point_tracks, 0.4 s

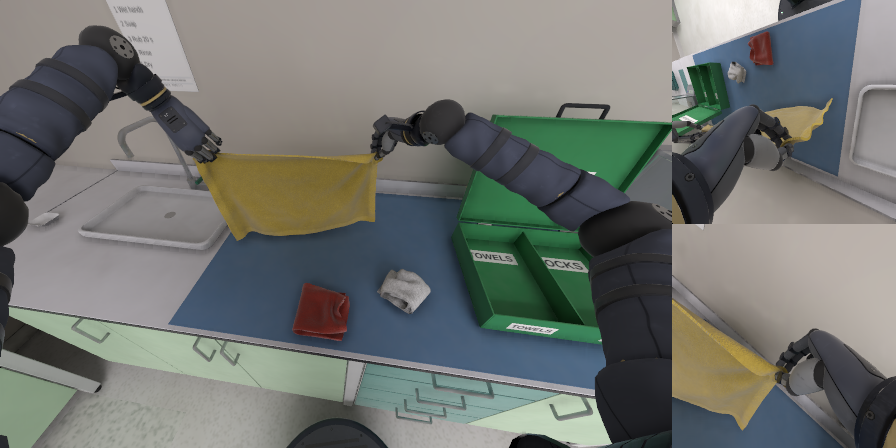R 110 -190 604, -22 42 88, -19 -90 39, 3, tips 15 39 123, 21 57 125, 4 57 124, -13 52 122, -27 54 109. L -333 -181 567, -3 8 100, -62 -78 4, 0, tips 18 -43 122, 22 -59 126, 4 -57 124, -12 -53 121, -28 -55 109. Base. Head -6 43. Camera 1480, 0 -73 -68
0: (396.2, 115.0, 0.498)
1: (376.9, 156.0, 0.600)
2: (374.7, 149.4, 0.608)
3: (0.015, 0.039, 0.123)
4: (0.021, 0.057, 0.125)
5: (0.004, 0.057, 0.124)
6: (-0.013, 0.052, 0.122)
7: (-0.027, 0.054, 0.109)
10: (170.3, 127.7, 0.448)
11: (201.0, 148.6, 0.568)
12: (205.7, 154.7, 0.567)
13: (0.018, -0.043, 0.122)
14: (0.022, -0.059, 0.126)
15: (0.004, -0.057, 0.124)
16: (-0.012, -0.053, 0.121)
17: (-0.028, -0.055, 0.109)
base: (0.000, 0.000, 0.000)
head: (-0.099, 0.750)

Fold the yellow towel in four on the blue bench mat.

0: (397.7, 137.2, 0.499)
1: (378.7, 175.8, 0.597)
2: (376.6, 170.0, 0.606)
3: (0.018, 0.058, 0.115)
4: (0.021, 0.046, 0.121)
5: (0.004, 0.052, 0.123)
10: (166.0, 147.4, 0.448)
11: (201.0, 170.0, 0.567)
12: (204.5, 176.1, 0.563)
13: (0.018, -0.057, 0.116)
14: (0.021, -0.047, 0.121)
15: (0.005, -0.054, 0.123)
